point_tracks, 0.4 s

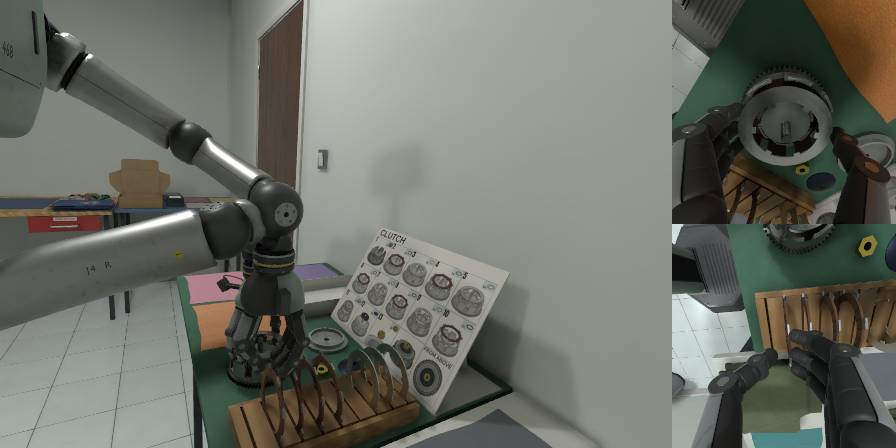R -101 208 523, -7 98 20, 89 -3 46, 13, tips 0 -17 145, 23 15 147, 0 15 147, -23 14 147. L -162 249 722, -3 98 20, 39 -17 90, 102, tips 0 63 146, 23 -53 147, 0 -57 146, -23 -53 147. Base. Camera 458, 7 -98 -19
0: (272.0, 285.1, 0.499)
1: (258.3, 361.1, 0.515)
2: (279.6, 356.5, 0.531)
3: (0.000, -0.017, 0.145)
4: (0.023, 0.015, 0.147)
5: (0.000, 0.015, 0.147)
6: (-0.023, 0.014, 0.147)
10: (257.3, 287.4, 0.698)
11: (274.4, 327.7, 0.777)
12: (239.8, 355.9, 0.667)
13: (0.000, 0.063, 0.146)
14: (0.023, -0.053, 0.147)
15: (0.000, -0.057, 0.146)
16: (-0.023, -0.053, 0.147)
base: (0.000, 0.000, 0.000)

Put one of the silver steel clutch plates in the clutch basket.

0: (272.1, 285.1, 0.499)
1: (258.5, 361.1, 0.515)
2: (279.7, 356.4, 0.531)
3: (0.000, -0.016, 0.145)
10: (256.8, 287.7, 0.697)
11: (274.3, 327.6, 0.777)
12: (239.9, 356.3, 0.668)
13: (0.000, 0.064, 0.146)
14: (0.023, -0.054, 0.147)
15: (0.000, -0.058, 0.146)
16: (-0.023, -0.054, 0.147)
